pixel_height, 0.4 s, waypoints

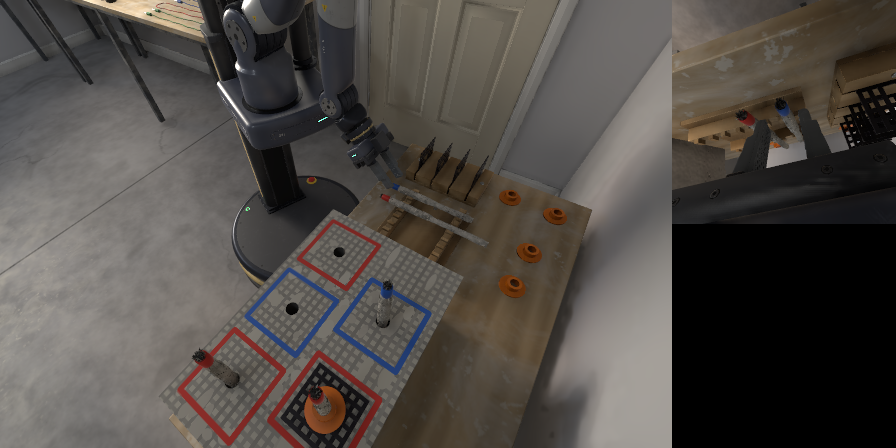R 103 546 561, 55 73 -40, 59 0 80, 34. Base. Camera 609, -5 79 61, 100 6 0

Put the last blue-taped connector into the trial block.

R401191030 B500500500
